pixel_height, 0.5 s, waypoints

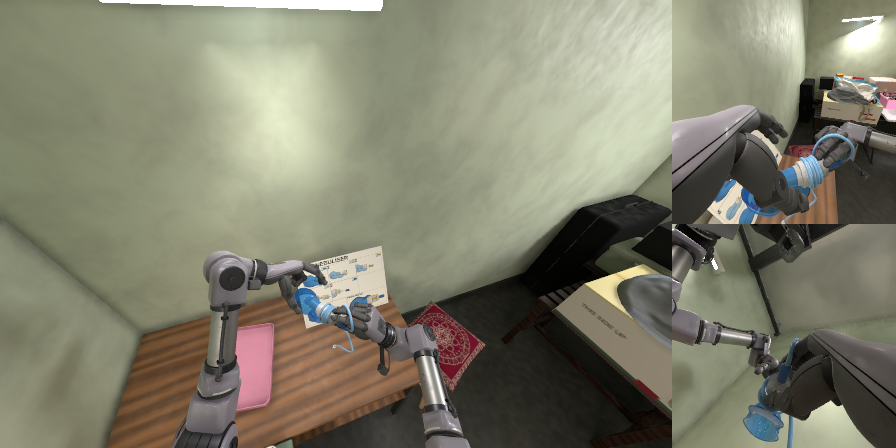R 2 579 299, -96 -4 27, 0 -99 -16, 26, tips 19 27 125, 22 69 125, 5 67 126, -12 43 56, -28 40 51. L -68 518 334, 53 81 -26, -59 13 -79, 82, tips 15 1 124, 25 -95 126, 5 -95 125, -11 -40 66, -27 -38 59. Base. Head 6 40. Camera 1028, 0 64 77, 100 0 0

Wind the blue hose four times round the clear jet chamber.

R336318449500500500484t503548475i498477492m500478489r500500500l500500500 L316302476501499498488t500491500i500504500m500505500r500500500l500500500 B500500500 E499500
